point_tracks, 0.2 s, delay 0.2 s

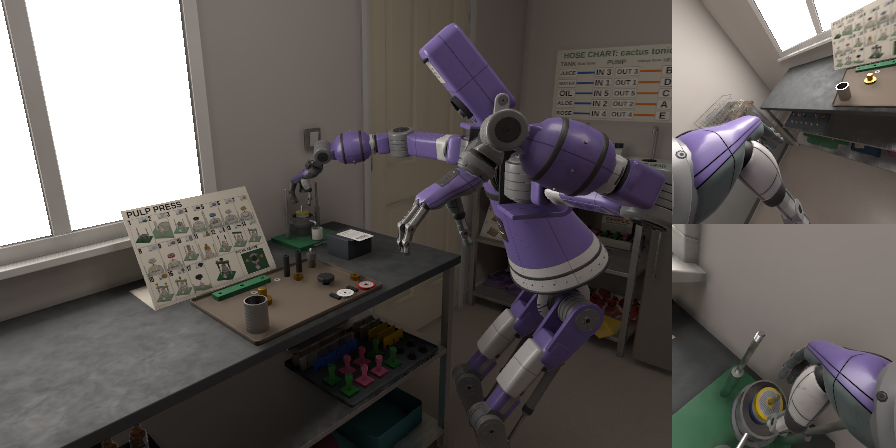R -133 -89 1870, 4 96 29, -79 -15 59, 53, tips 15 13 124, 24 80 125, 7 81 125, -10 40 66. L 179 34 863, 3 96 29, 99 -6 10, 96, tips 15 12 123, 21 -106 124, 4 -106 125, -13 -107 122. Base. Camera 611, -3 -96 -29
0: (299.0, 169.4, 1.835)
1: (307.8, 201.2, 1.848)
2: (293.8, 198.9, 1.891)
3: (0.015, 0.013, 0.124)
4: (0.024, 0.080, 0.125)
5: (0.007, 0.081, 0.125)
6: (-0.010, 0.040, 0.066)
10: (437.0, 176.0, 0.828)
11: (466.5, 239.9, 0.868)
12: (403.3, 244.3, 0.857)
13: (0.015, 0.012, 0.123)
14: (0.021, -0.106, 0.124)
15: (0.004, -0.106, 0.125)
16: (-0.013, -0.107, 0.122)
base: (0.000, 0.000, 0.000)

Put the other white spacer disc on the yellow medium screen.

0: (310.1, 166.8, 1.776)
1: (318.9, 199.8, 1.787)
2: (304.6, 197.1, 1.835)
3: (0.015, 0.012, 0.124)
4: (0.024, 0.082, 0.125)
5: (0.007, 0.082, 0.125)
